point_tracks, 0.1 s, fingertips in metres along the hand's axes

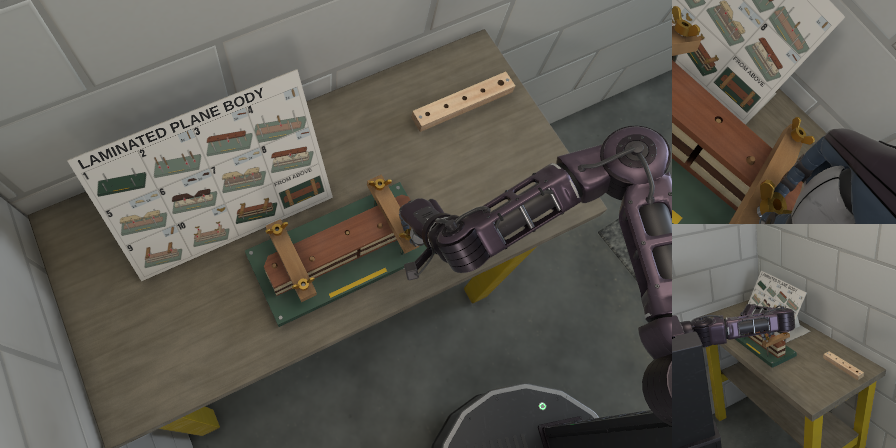R 132 16 1104, -2 35 94, -43 -85 31, 7, tips 13 25 104, 13 51 106, 6 38 52, -8 35 47, -18 35 43. Base. Camera 1177, 1 -35 -94
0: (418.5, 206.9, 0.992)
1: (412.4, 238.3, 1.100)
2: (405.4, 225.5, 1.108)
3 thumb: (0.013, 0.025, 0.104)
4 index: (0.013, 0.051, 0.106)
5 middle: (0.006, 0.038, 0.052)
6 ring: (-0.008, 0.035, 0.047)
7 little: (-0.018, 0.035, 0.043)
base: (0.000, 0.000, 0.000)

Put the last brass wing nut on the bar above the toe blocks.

0: (417.1, 209.0, 0.998)
1: (410.4, 237.8, 1.108)
2: (405.2, 228.2, 1.114)
3 thumb: (0.014, 0.040, 0.099)
4 index: (0.015, 0.036, 0.100)
6 ring: (-0.009, 0.035, 0.047)
